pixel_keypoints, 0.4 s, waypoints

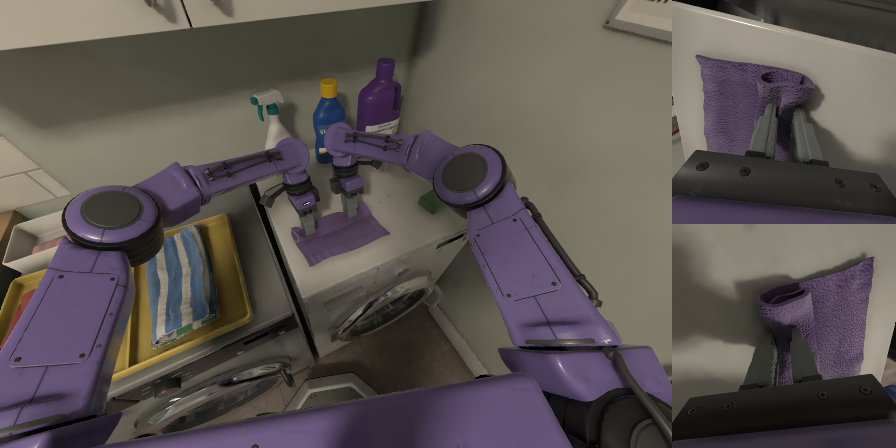R 42 -41 722, 12 78 62, 44 52 -74, 20. L -79 9 685, 12 78 62, -44 -52 73, 20. Base. Head -8 52. Camera 565, 0 -61 -79

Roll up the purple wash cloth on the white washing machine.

R509425502512477491516483502 L462450501471502489474509501 B500500500 E501500
